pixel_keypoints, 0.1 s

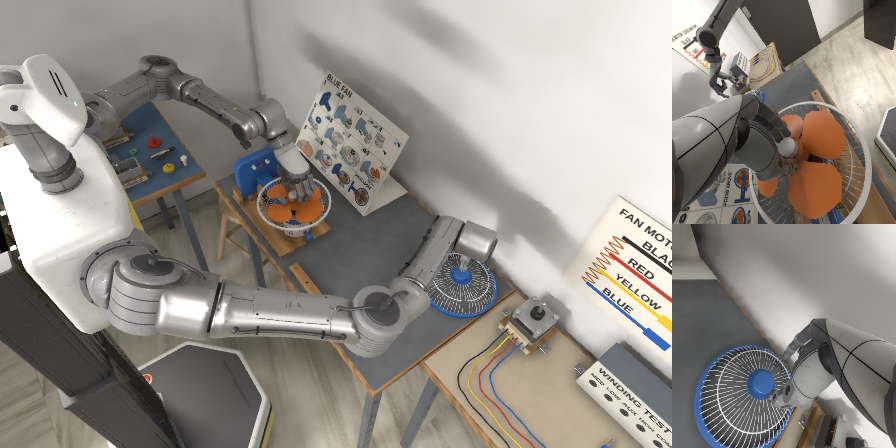R 356 92 1257, -1 63 78, 54 -65 54, 36, tips 13 15 134, 17 86 135, 7 47 80, -11 43 71. L -121 -88 1335, -3 63 78, -71 -56 43, 36, tips 14 -25 134, 25 -77 136, 7 -77 136, -11 -77 131. Base. Camera 1959, 1 -63 -77

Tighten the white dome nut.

R641508500627558502633540498t500500500i500500500m500500500r499500500 L454407499447450494468457504t500500500i500500500m500500500r500499500 B500500500
